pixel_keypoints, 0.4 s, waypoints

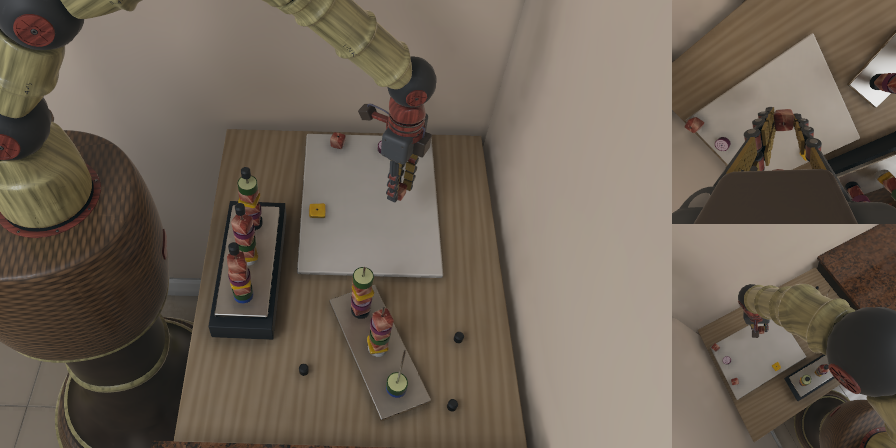R 124 -76 1292, 0 58 82, -50 71 -50, 29. Base. Camera 1138, 1 -58 -81

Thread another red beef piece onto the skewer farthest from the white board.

R570412423566462429561488428 B500500500
